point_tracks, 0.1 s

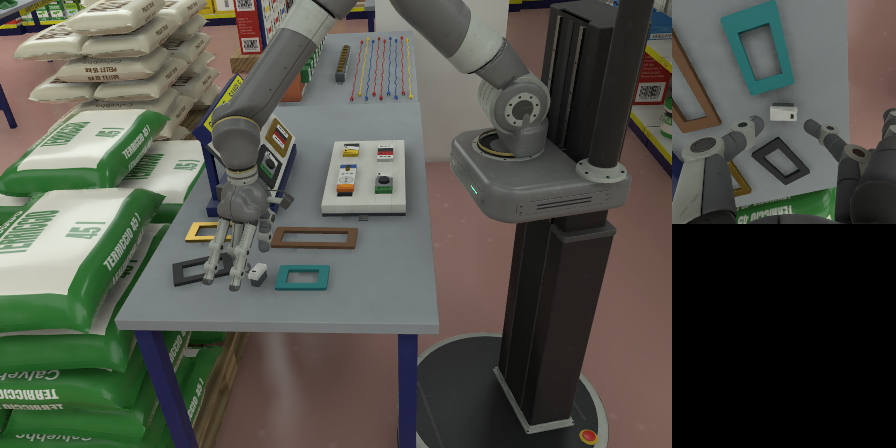R -172 62 1202, 5 86 52, -39 49 -78, 54, tips 0 -39 175, 30 125 157, 0 38 178, -30 125 157. Base. Camera 773, -7 -83 -55
0: (245.9, 202.5, 1.140)
1: (262.0, 243.1, 1.230)
2: (244.4, 261.7, 1.173)
3: (0.000, -0.039, 0.175)
4: (0.030, 0.125, 0.157)
5: (0.000, 0.038, 0.178)
6: (-0.030, 0.125, 0.157)
base: (0.000, 0.000, 0.000)

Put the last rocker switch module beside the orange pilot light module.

0: (247.1, 208.0, 1.145)
1: (263.1, 247.9, 1.236)
2: (245.6, 266.9, 1.178)
3: (0.000, -0.040, 0.176)
4: (0.030, 0.124, 0.157)
